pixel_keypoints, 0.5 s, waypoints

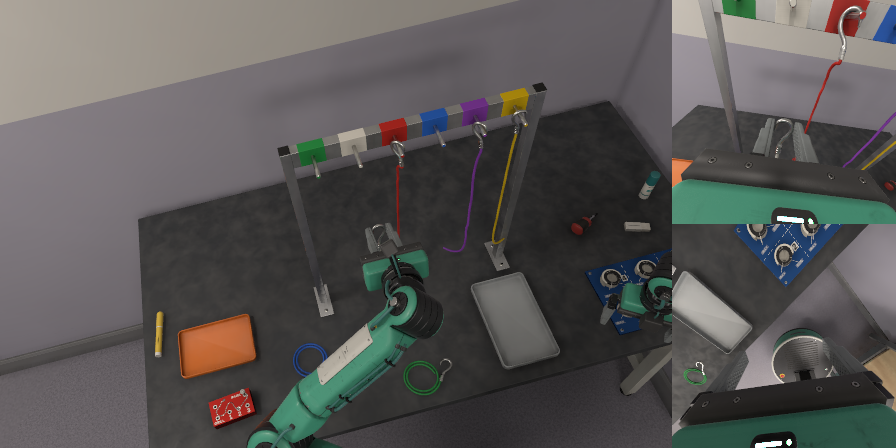R 607 208 1165, 10 56 83, 92 26 -29, 110. L 82 17 1086, -21 -60 77, 97 -24 8, 28. Camera 1365, -10 -55 -83

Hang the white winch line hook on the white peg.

R818612500763637500832666500 L551524434535439414525442416
